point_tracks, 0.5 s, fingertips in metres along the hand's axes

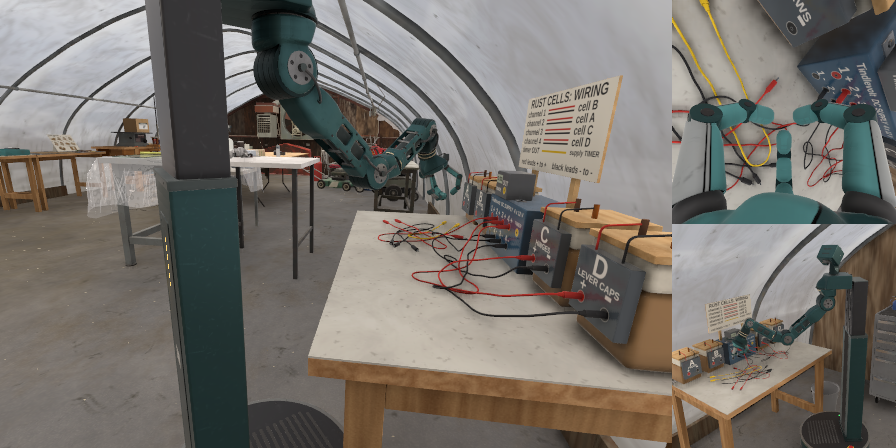R 373 -88 1116, 47 88 3, 8 -1 -100, 25, tips 0 -21 136, 18 10 136, -18 10 136. Base. Camera 327, 2 -97 -25
0: (430.5, 164.5, 1.113)
1: (444.3, 197.1, 1.139)
2: (449.9, 195.9, 1.094)
3 thumb: (0.000, -0.021, 0.136)
4 index: (0.018, 0.010, 0.136)
5 middle: (-0.018, 0.010, 0.136)
base: (0.000, 0.000, 0.000)

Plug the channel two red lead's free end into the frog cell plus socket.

0: (429.2, 179.0, 1.125)
1: (442.9, 211.0, 1.151)
2: (448.4, 210.3, 1.106)
3 thumb: (0.000, -0.022, 0.137)
4 index: (0.018, 0.010, 0.137)
5 middle: (-0.018, 0.011, 0.136)
